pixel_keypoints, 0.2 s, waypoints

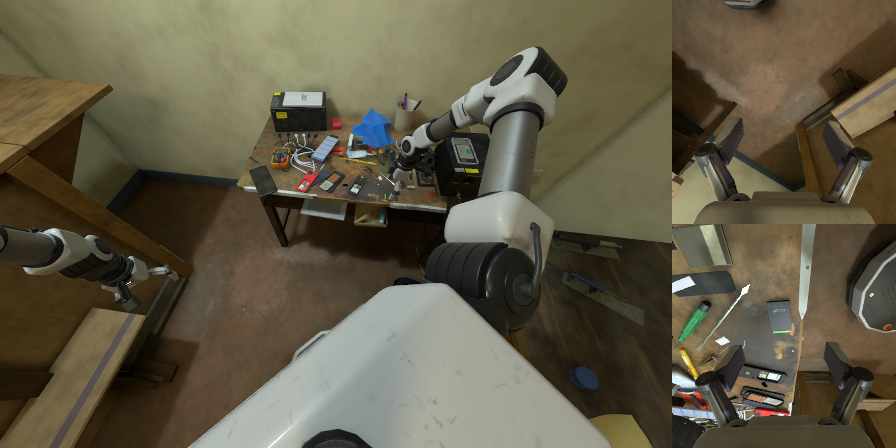R 218 -140 893, -15 51 84, -8 84 -53, 96. L -506 181 630, 0 54 84, -80 51 -33, 96. Camera 739, 0 -54 -84

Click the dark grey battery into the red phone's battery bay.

R568412505559429504561462503 L287572500298613500342576500
